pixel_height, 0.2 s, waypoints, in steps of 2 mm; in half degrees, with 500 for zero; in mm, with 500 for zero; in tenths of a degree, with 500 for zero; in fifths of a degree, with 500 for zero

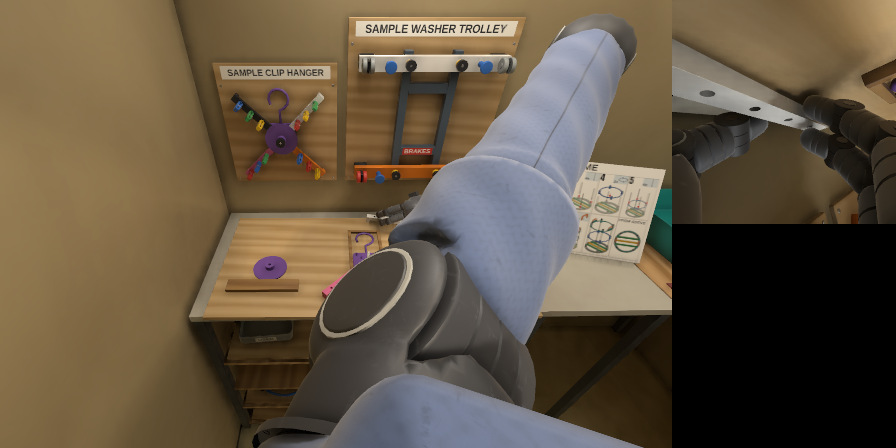R 185 695 926, -68 62 40, -65 -25 -72, 28, tips 0 -25 174, 15 25 176, -15 25 176. Base. Head -70 37. Camera 1551, 0 62 78, 100 0 0

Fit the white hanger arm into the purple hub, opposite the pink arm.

R385215428500500500492t500505499i500496500m500496500 B500500500 E500500
